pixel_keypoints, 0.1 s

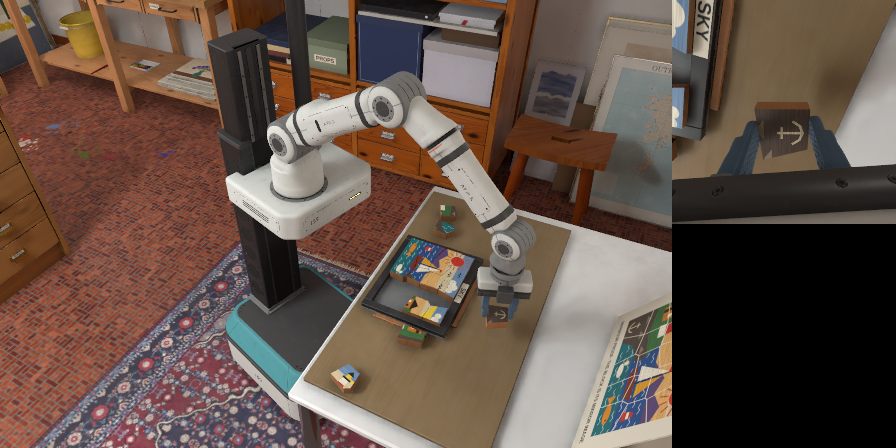R 371 202 1268, 5 76 65, 99 6 -14, 48. Base. Camera 1078, -4 -76 -65

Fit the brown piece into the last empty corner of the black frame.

R650568510631626502653619517 B500500500
